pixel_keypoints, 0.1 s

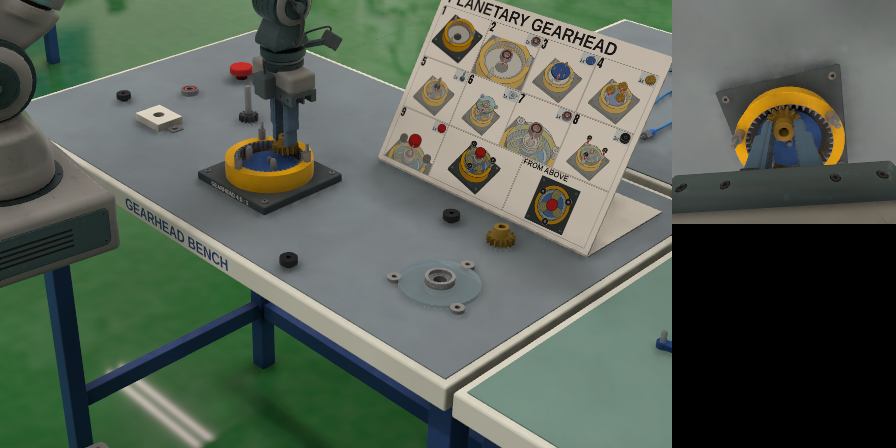R -81 -141 1780, 0 86 50, 59 41 -70, 21. Base. Camera 843, 1 -86 -50

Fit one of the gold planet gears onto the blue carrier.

R447268502445370498452376506 B500500500
